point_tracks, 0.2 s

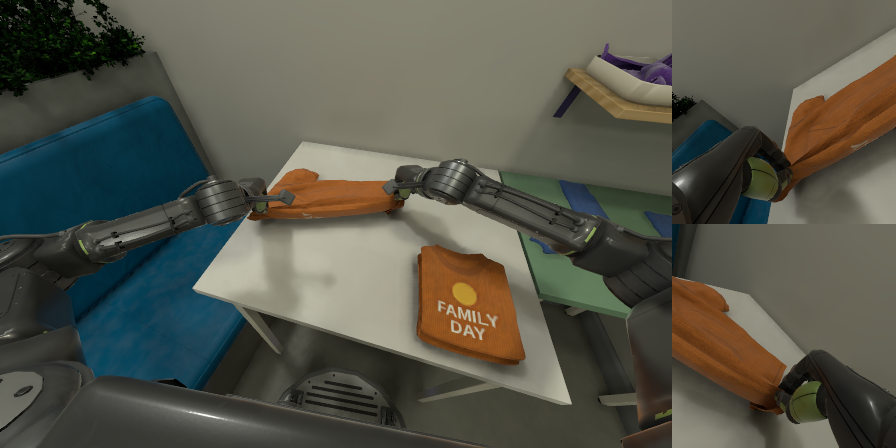R 172 -76 622, -4 46 89, -11 -89 45, 0, tips 18 46 122, 16 61 126, 4 53 124, -12 51 122, -27 52 109. L -189 -40 594, -2 46 89, 11 89 -45, 0, tips 15 -44 122, 17 -59 126, 4 -56 126, -13 -50 122, -27 -51 110. Base. Head 9 49. Camera 491, 0 -66 -75
0: (411.9, 166.2, 0.515)
1: (397.8, 198.7, 0.617)
2: (396.1, 192.7, 0.626)
3: (0.018, 0.046, 0.122)
4: (0.016, 0.061, 0.126)
5: (0.004, 0.053, 0.124)
6: (-0.012, 0.051, 0.122)
7: (-0.027, 0.052, 0.109)
10: (249.3, 179.3, 0.487)
11: (263.6, 211.1, 0.589)
12: (263.8, 204.7, 0.599)
13: (0.015, -0.044, 0.122)
14: (0.017, -0.059, 0.126)
15: (0.004, -0.056, 0.126)
16: (-0.013, -0.050, 0.122)
17: (-0.027, -0.051, 0.110)
base: (0.000, 0.000, 0.000)
head: (0.149, 0.851)

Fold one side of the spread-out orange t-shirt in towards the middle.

0: (412.4, 176.0, 0.515)
1: (398.5, 207.5, 0.616)
2: (396.8, 201.4, 0.626)
3: (0.020, 0.072, 0.106)
4: (0.020, 0.037, 0.117)
5: (0.004, 0.047, 0.120)
6: (-0.012, 0.052, 0.122)
10: (249.6, 189.4, 0.488)
11: (264.1, 220.1, 0.589)
12: (264.4, 213.5, 0.598)
13: (0.020, -0.071, 0.107)
14: (0.020, -0.035, 0.116)
15: (0.005, -0.045, 0.120)
head: (0.150, 0.851)
